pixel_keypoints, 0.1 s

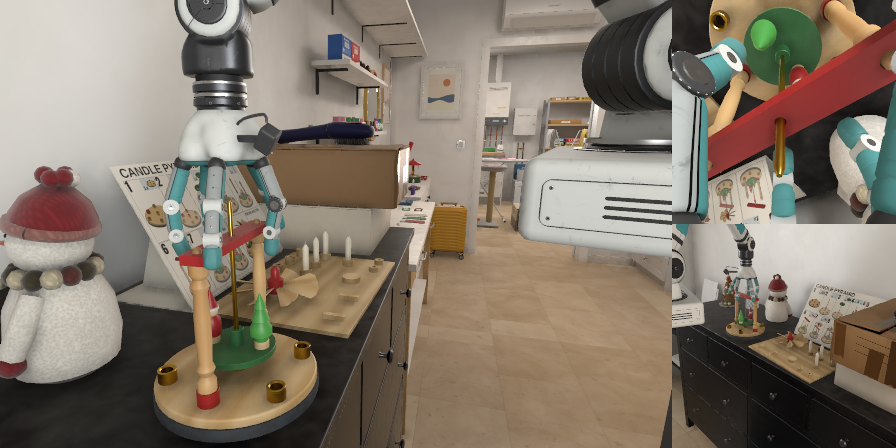R -130 15 509, 0 98 22, -97 -5 23, 85, tips 0 -53 154, 94 -31 142, 31 42 153, -28 37 153, -90 -29 145. Base. Camera 1291, 0 -98 -22

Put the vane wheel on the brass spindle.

R387367500461523484330511515t500468495i491503504m521530494r476534494l505502502 B500500500
